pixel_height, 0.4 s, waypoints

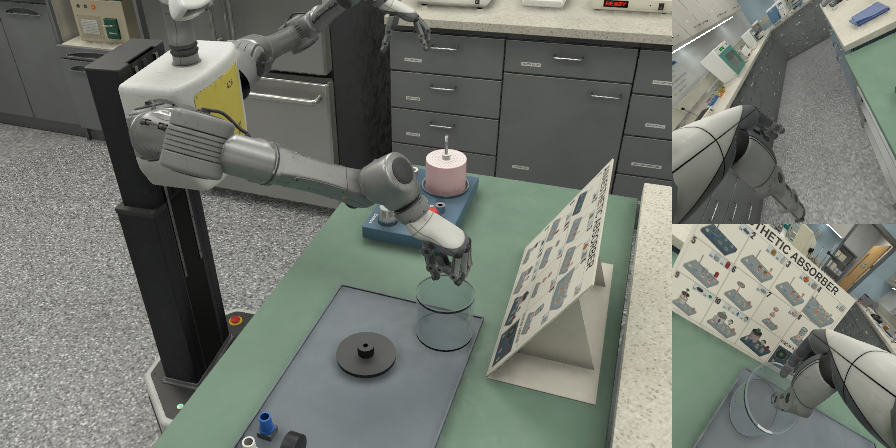R 159 811 996, 0 100 0, 89 0 -45, 13, tips 15 30 134, 17 72 136, 7 47 80, -10 44 71. L 153 680 1890, -1 100 0, -100 -1 -5, 104, tips 9 10 133, 25 -112 135, 7 -113 135, -11 -113 131. Base. Camera 954, -4 56 83, 100 7 0

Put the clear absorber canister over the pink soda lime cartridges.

R446275144500500500534t495470500i501534495m498516523r499505517 L403046275 B500500500
